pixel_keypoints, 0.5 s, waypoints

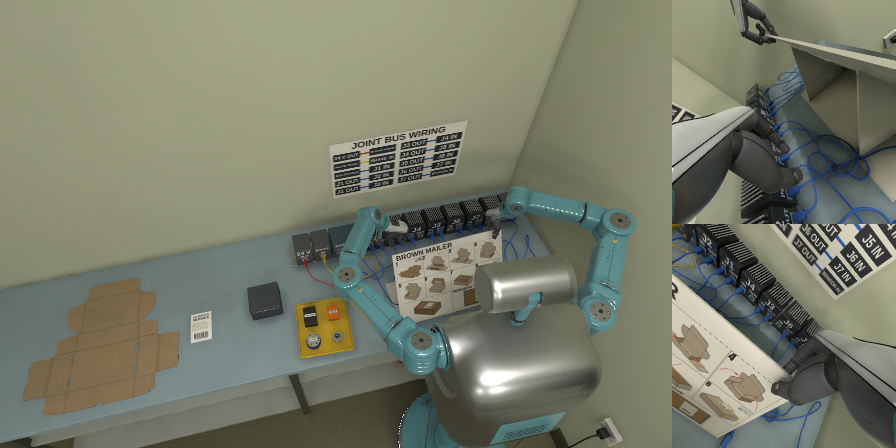R 576 41 1535, 14 85 50, -20 -47 86, 0, tips 15 41 124, 17 53 125, 7 44 71. L 236 70 1620, 7 62 78, -94 30 -15, 15, tips 15 -26 124, 15 -68 126, 6 -44 74. Base. Camera 1492, -5 -63 -78

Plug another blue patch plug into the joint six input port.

R647479493647524493644520493t504529486i506472484m500500496 L561497500557527501563524500t500500500i500500500m500500500 B500500500
